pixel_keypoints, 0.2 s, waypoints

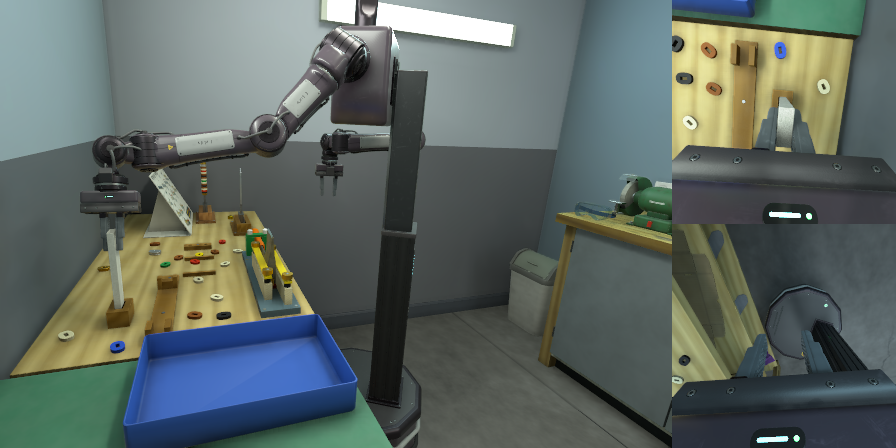R -33 -131 1586, -5 96 26, 99 1 16, 40. L -496 48 843, 6 100 -4, -94 4 -33, 14. Base. Camera 1252, 5 -97 -26

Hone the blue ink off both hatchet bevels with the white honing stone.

R492409499484452499498452499 L275452497272531501283531496 B500500500
